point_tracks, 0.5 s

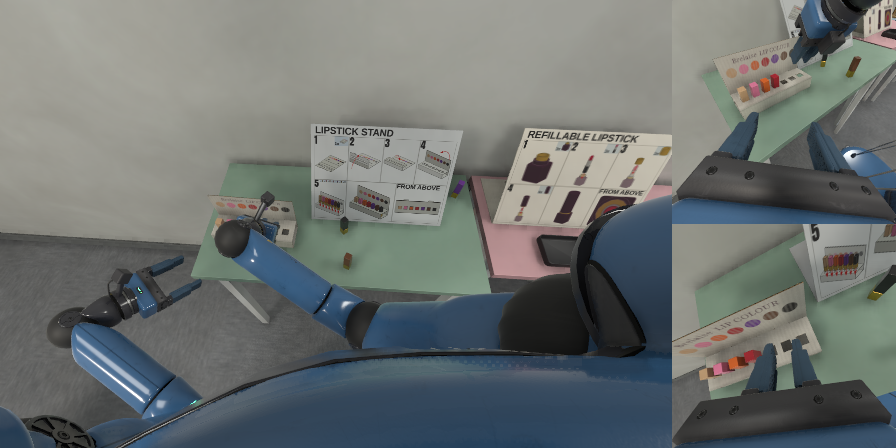R -186 4 788, 8 -12 99, 95 30 -4, 24. L -373 122 707, 59 -34 73, 68 70 -22, 69. Base. Camera 797, 0 -51 -86
0: (252.6, 230.3, 0.669)
1: (260.9, 221.9, 0.789)
2: (275.8, 226.6, 0.787)
10: (132.5, 297.6, 0.620)
11: (196.1, 285.2, 0.697)
12: (176.1, 258.8, 0.717)
base: (0.000, 0.000, 0.000)

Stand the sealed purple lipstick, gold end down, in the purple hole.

0: (311.2, 215.0, 0.663)
1: (315.1, 210.3, 0.785)
2: (328.0, 221.9, 0.779)
10: (132.9, 297.3, 0.620)
11: (196.4, 285.0, 0.698)
12: (176.4, 258.6, 0.717)
